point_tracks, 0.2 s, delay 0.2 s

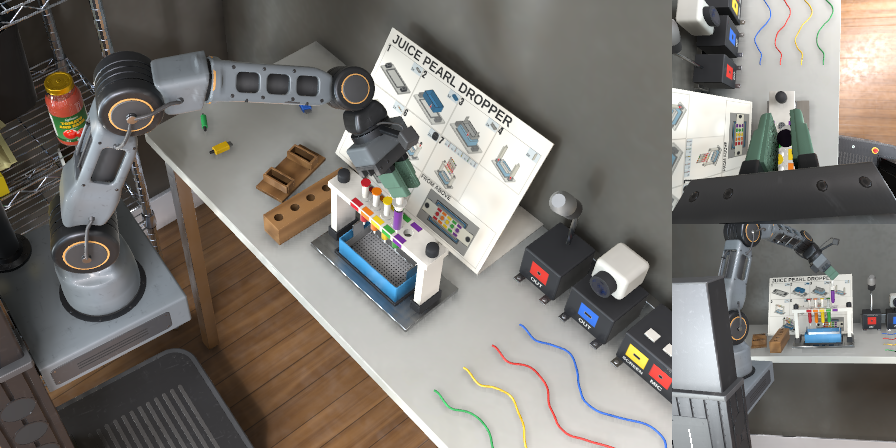R 111 -63 1540, 50 80 33, -64 59 -49, 16. Base. Camera 1471, 0 -62 -78
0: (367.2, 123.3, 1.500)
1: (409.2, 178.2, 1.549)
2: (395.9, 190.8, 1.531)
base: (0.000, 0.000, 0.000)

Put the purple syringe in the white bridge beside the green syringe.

0: (373.3, 121.8, 1.504)
1: (411.9, 179.4, 1.548)
2: (404.5, 186.5, 1.538)
